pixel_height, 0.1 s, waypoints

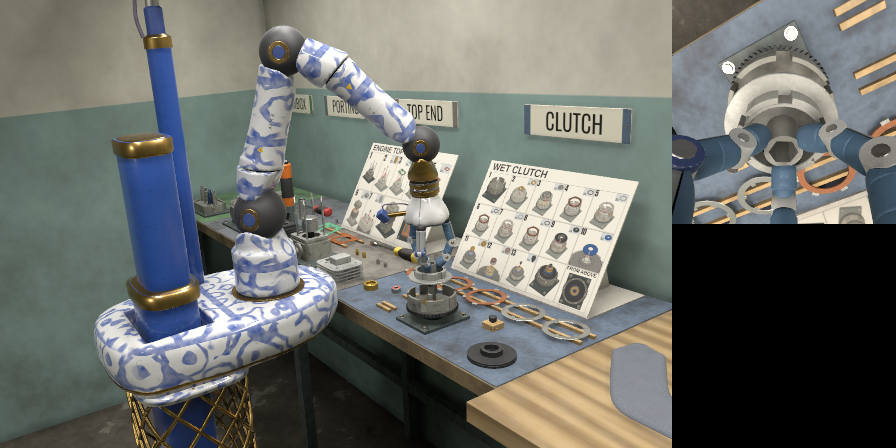R 163 450 1270, 4 100 4, 44 -5 90, 20, tips 0 -19 146, 16 9 145, -15 9 146. Base. Camera 580, -2 27 96, 100 8 0

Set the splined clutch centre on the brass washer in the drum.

R429263127500500501486t500515493i484488490m517490490 B500500500
